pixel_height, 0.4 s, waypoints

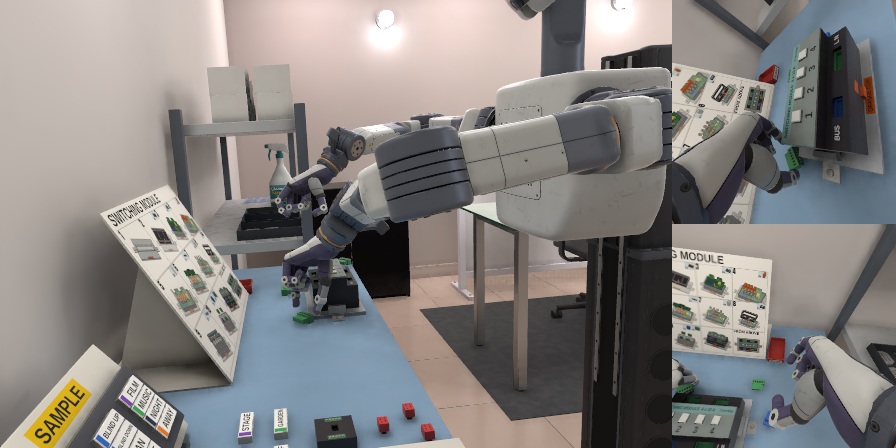R -93 186 1156, -7 87 -49, -99 0 14, 33, tips 15 13 110, 15 80 111, 7 43 74, -9 40 66, -22 39 60. L -75 317 917, -20 96 -19, 70 0 -71, 27, tips 15 -18 124, 15 -76 125, 7 -44 74, -10 -40 66, -21 -39 59. Base. Camera 351, -1 18 98, 100 6 0

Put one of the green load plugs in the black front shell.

R300216165t500500500i500500500m500500500r500500500l500500500 L306312015500500500499t500500500i500500500m500500500l500500500 B500500500
